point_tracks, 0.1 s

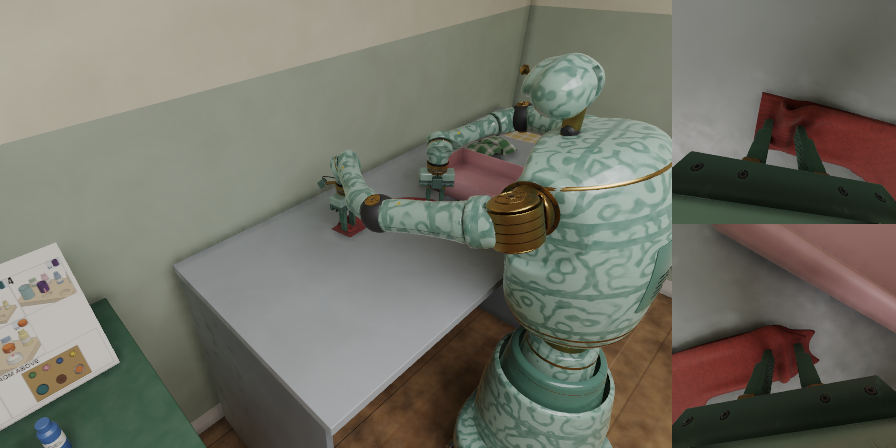R 333 -73 1470, 5 83 56, 99 4 -14, 29. L 40 0 1385, 5 83 55, 65 -45 61, 30. Base. Camera 789, -5 -83 -56
0: (436.1, 169.7, 1.403)
1: (425.8, 201.2, 1.474)
2: (440.6, 201.6, 1.467)
10: (345.8, 190.3, 1.318)
11: (352.3, 219.6, 1.400)
12: (342.3, 226.7, 1.369)
base: (0.000, 0.000, 0.000)

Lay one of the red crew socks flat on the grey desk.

0: (436.7, 170.3, 1.403)
1: (425.9, 201.7, 1.474)
2: (442.2, 202.1, 1.466)
10: (345.4, 191.0, 1.316)
11: (352.4, 219.9, 1.400)
12: (341.2, 227.8, 1.365)
